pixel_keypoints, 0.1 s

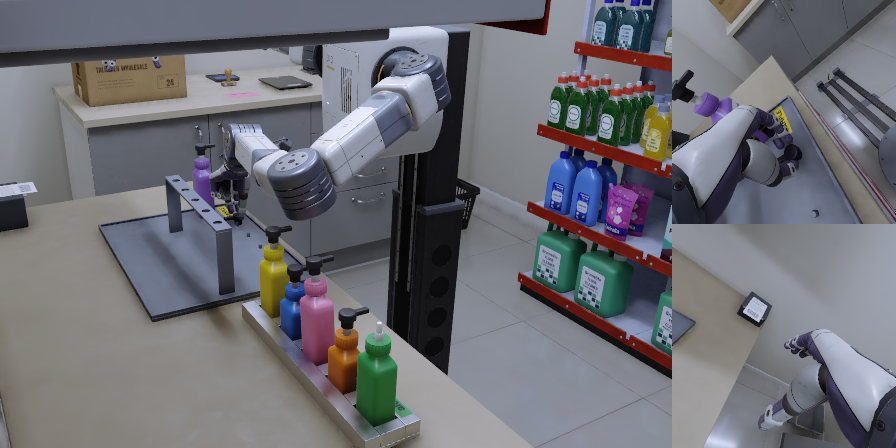R -503 -395 1717, -1 92 39, -90 16 -40, 96, tips 15 -12 123, 21 106 124, 4 106 125, -13 107 122, -28 104 102. L -227 -32 1595, -1 92 39, 47 35 -81, 24, tips 15 -27 125, 24 -66 125, 6 -66 125, -10 -40 66, -21 -40 59. Base. Camera 640, 1 -92 -39

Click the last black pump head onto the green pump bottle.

R293188500t500500500 L399410502405488504399480501t500495498i500503499m500503499r500500500l500500500 B500500500
